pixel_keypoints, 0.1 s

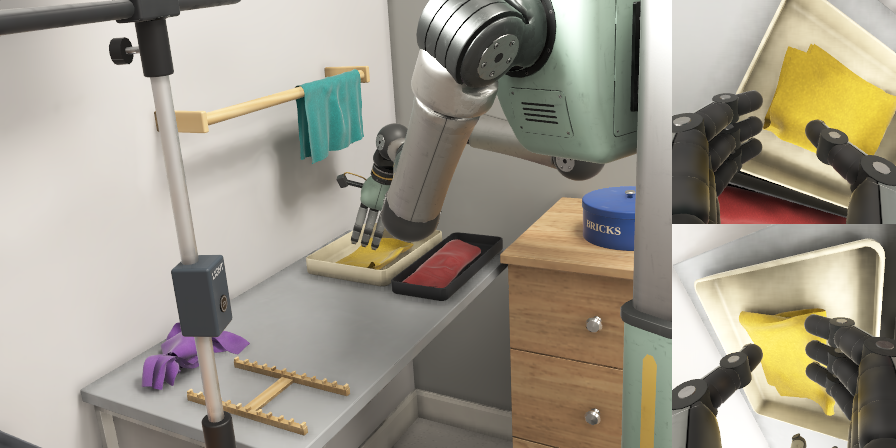R 163 -27 1773, -26 82 50, 69 52 -50, 35, tips 0 -27 145, 23 25 147, 0 26 147, -23 26 147. L 69 23 1648, -22 82 53, 18 -49 85, 35, tips 0 27 145, 23 -26 147, 0 -26 147, -23 -26 147. Base. Camera 1393, -9 -95 -31

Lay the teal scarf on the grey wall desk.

R583418499557470501576491500t500500500i500500500m500500500r500500500 L541446494533503498524523495t500500500i500500500m500500500r500500500 B500500500
